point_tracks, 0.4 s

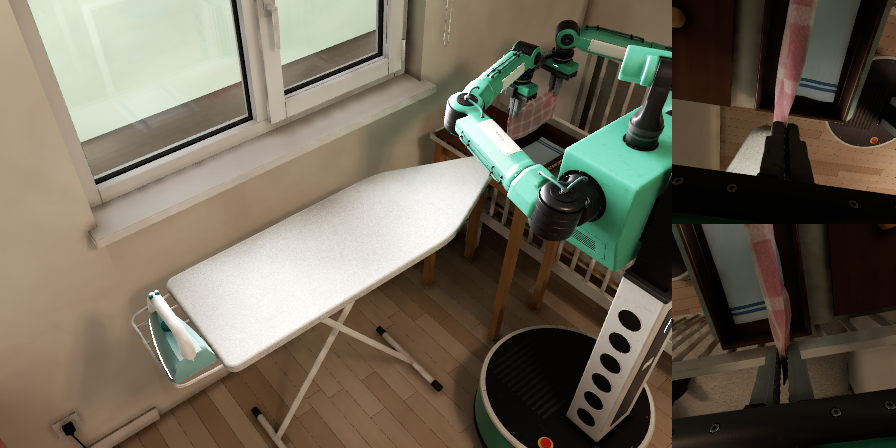R 743 -453 2140, 3 73 68, -60 -53 60, 8. L 584 -362 2055, 2 74 67, 59 53 -61, 2. Base. Camera 1356, -3 -73 -68
0: (560.3, 58.4, 2.058)
1: (556.0, 92.1, 2.132)
2: (549.4, 88.7, 2.149)
10: (519.4, 79.6, 1.975)
11: (515.7, 113.8, 2.048)
12: (510.5, 111.0, 2.062)
base: (0.000, 0.000, 0.000)

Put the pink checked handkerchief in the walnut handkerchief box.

0: (545.6, 59.5, 2.107)
1: (541.3, 91.9, 2.183)
2: (536.8, 89.6, 2.195)
10: (505.2, 80.0, 2.024)
11: (501.8, 113.1, 2.099)
12: (497.3, 110.6, 2.111)
